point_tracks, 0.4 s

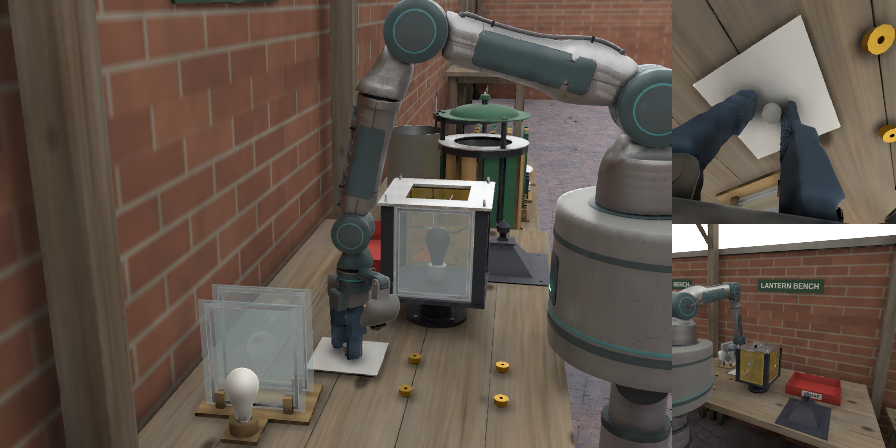R 33 249 1455, 0 96 29, 54 24 -81, 34. Base. Camera 684, -1 -96 -29
0: (352.1, 293.2, 1.420)
1: (344.3, 345.1, 1.477)
2: (359.6, 355.5, 1.433)
base: (0.000, 0.000, 0.000)

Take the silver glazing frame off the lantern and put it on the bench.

0: (352.4, 290.4, 1.419)
1: (344.6, 342.5, 1.476)
2: (360.0, 352.8, 1.433)
